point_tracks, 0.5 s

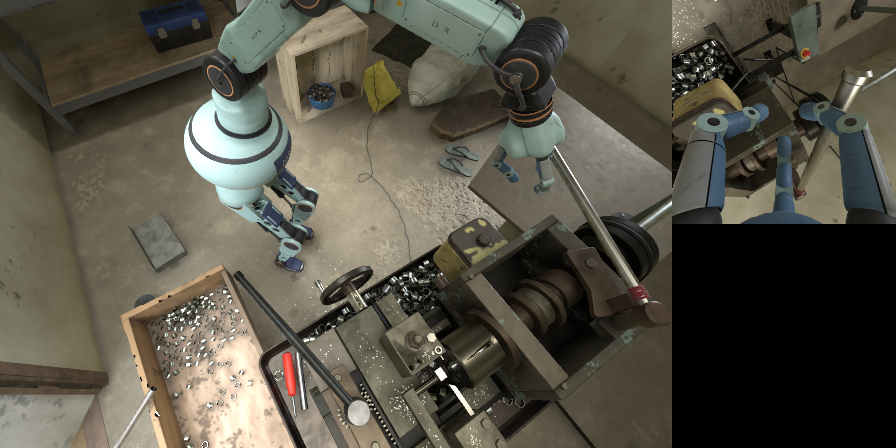R 377 -93 626, 44 55 71, 83 7 -56, 41, tips 0 -28 147, 25 14 147, -25 15 147. Camera 1658, 0 -47 -88
0: (529.4, 128.1, 0.540)
1: (512.1, 175.3, 0.643)
2: (548.9, 174.7, 0.609)
3: (0.000, -0.028, 0.147)
4: (0.025, 0.014, 0.147)
5: (-0.025, 0.015, 0.147)

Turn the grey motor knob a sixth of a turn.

0: (496.3, 160.1, 0.531)
1: (490.9, 203.5, 0.626)
2: (511.1, 204.2, 0.607)
3: (0.000, -0.015, 0.145)
4: (0.010, 0.006, 0.143)
5: (-0.011, 0.006, 0.143)
